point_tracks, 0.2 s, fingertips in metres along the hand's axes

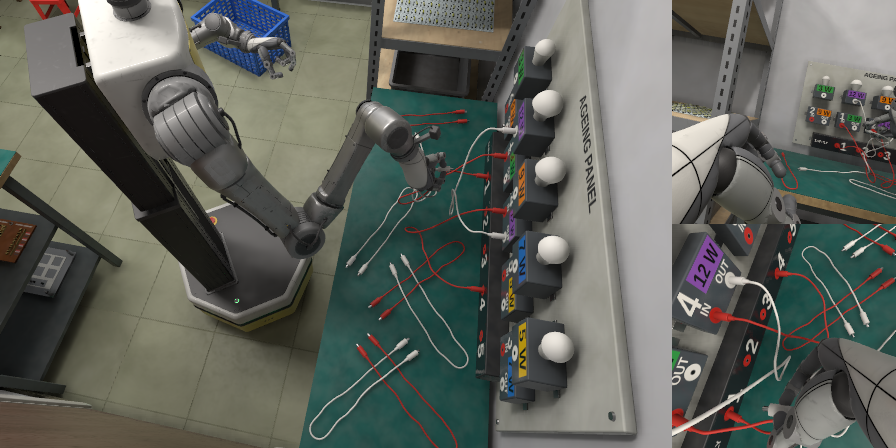R 268 -137 1027, 70 -23 68, 3 96 29, 0, tips 18 39 122, 19 61 124, 7 48 67, -11 46 60. L -152 -464 1272, 49 86 14, -85 44 28, 11, tips 17 -32 122, 18 -70 124, 7 -47 80, -11 -44 71. Base. Camera 1868, -2 -45 -90
0: (415.5, 175.2, 0.946)
1: (442.9, 164.0, 1.025)
2: (442.6, 172.0, 1.030)
3 thumb: (0.018, 0.039, 0.122)
4 index: (0.019, 0.061, 0.124)
5 middle: (0.007, 0.048, 0.067)
6 ring: (-0.011, 0.046, 0.060)
10: (265.5, 36.4, 1.256)
11: (281.5, 75.0, 1.277)
12: (289.7, 69.6, 1.268)
13 thumb: (0.017, -0.032, 0.122)
14 index: (0.018, -0.070, 0.124)
15 middle: (0.007, -0.047, 0.080)
16 ring: (-0.011, -0.044, 0.071)
base: (0.000, 0.000, 0.000)

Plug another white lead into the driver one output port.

0: (433.9, 176.0, 0.943)
1: (461.7, 167.0, 1.020)
2: (460.6, 175.0, 1.026)
3 thumb: (0.019, 0.052, 0.117)
4 index: (0.021, 0.048, 0.117)
5 middle: (0.007, 0.048, 0.068)
10: (265.4, 36.4, 1.256)
11: (281.4, 75.0, 1.277)
12: (289.7, 69.5, 1.268)
13 thumb: (0.016, -0.032, 0.122)
14 index: (0.018, -0.070, 0.123)
